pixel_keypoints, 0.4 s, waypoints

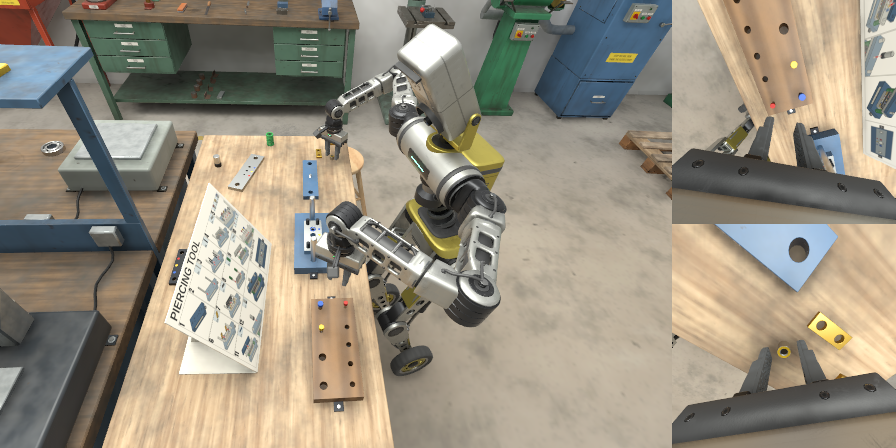R -16 -292 1510, -5 68 73, -81 -46 37, 36. L 6 134 899, -5 69 72, -89 -35 27, 29. Base. Camera 921, 5 -68 -73

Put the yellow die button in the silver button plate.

R497358498498395503493393494 B500500500
